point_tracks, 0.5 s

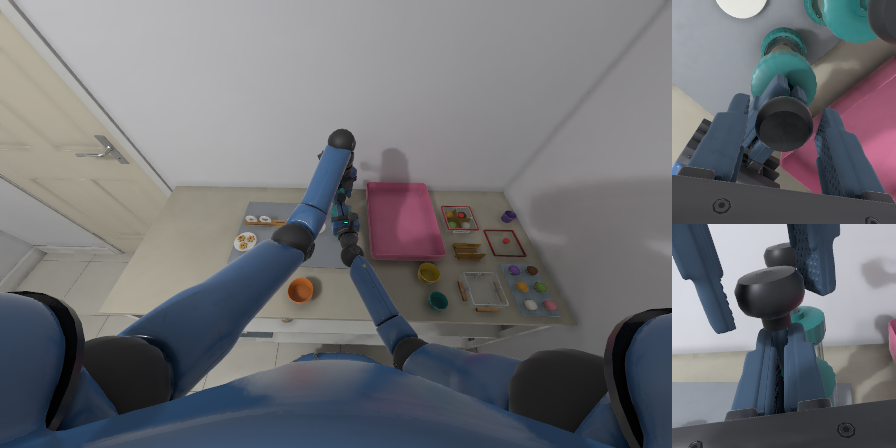R 18 -72 852, -15 -78 61, 99 -13 9, 9. L 18 -99 814, 0 58 81, 83 -46 33, 50. Base. Camera 834, 0 -58 -81
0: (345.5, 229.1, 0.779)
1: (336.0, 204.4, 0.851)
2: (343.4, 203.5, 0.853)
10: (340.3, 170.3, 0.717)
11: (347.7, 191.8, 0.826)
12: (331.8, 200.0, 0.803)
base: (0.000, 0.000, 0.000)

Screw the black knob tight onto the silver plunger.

0: (345.5, 229.0, 0.779)
1: (337.1, 204.3, 0.851)
2: (342.3, 203.6, 0.853)
10: (340.3, 170.3, 0.717)
11: (338.5, 189.0, 0.835)
12: (341.2, 203.2, 0.794)
